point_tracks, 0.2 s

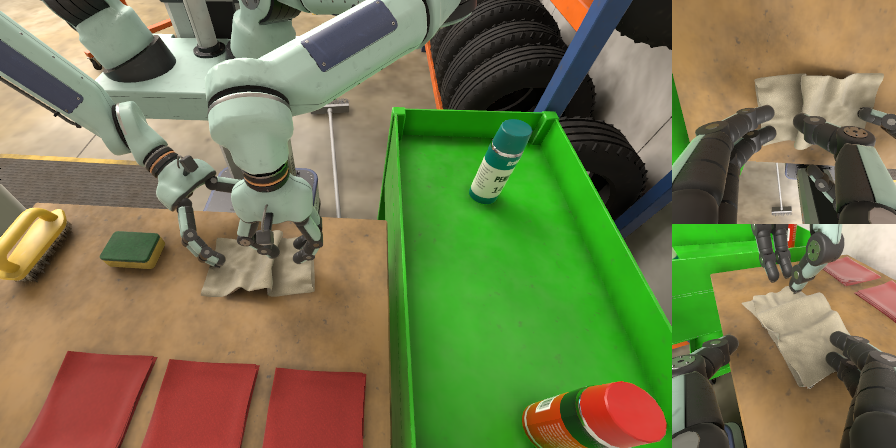R -190 15 639, 71 68 17, -53 68 -51, 120, tips 0 -73 177, 15 70 178, -15 70 177. L -89 44 568, 1 60 80, -100 6 -3, 23, tips 0 23 176, 15 -22 178, -15 -22 178. Camera 1345, -2 -60 -80
0: (191.7, 188.1, 0.618)
1: (262.0, 207.6, 0.674)
2: (213.6, 256.4, 0.603)
3: (0.000, -0.073, 0.177)
4: (0.015, 0.070, 0.178)
5: (-0.015, 0.070, 0.177)
10: (273.6, 203.6, 0.472)
11: (272.8, 248.4, 0.567)
12: (296.9, 247.0, 0.568)
13: (0.000, 0.023, 0.176)
14: (0.015, -0.022, 0.178)
15: (-0.015, -0.022, 0.178)

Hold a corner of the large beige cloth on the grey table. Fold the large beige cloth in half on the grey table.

0: (191.5, 188.2, 0.619)
1: (261.8, 207.5, 0.675)
2: (213.4, 256.4, 0.604)
3: (0.000, -0.072, 0.176)
5: (-0.015, 0.071, 0.178)
10: (279.7, 208.7, 0.475)
11: (277.9, 252.5, 0.571)
12: (301.9, 251.1, 0.572)
13: (0.000, 0.024, 0.176)
15: (-0.015, -0.021, 0.178)
